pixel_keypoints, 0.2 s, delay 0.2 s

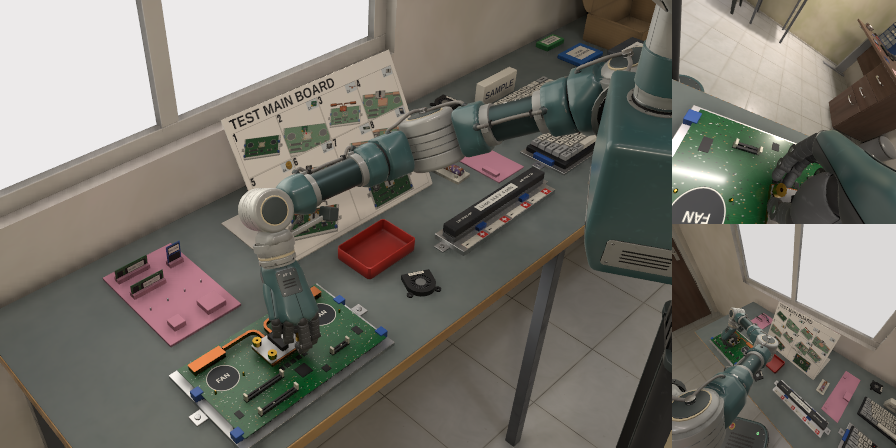R -59 182 1294, -3 72 69, 41 64 -65, 17, tips 15 31 124, 24 62 126, 6 63 125, -10 41 66, -21 39 59. Base. Camera 1802, 0 -78 -63

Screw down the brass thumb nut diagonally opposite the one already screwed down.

R462591499461654497466674501t500504500i500494500m500495500r500500500l500500500 B500500500
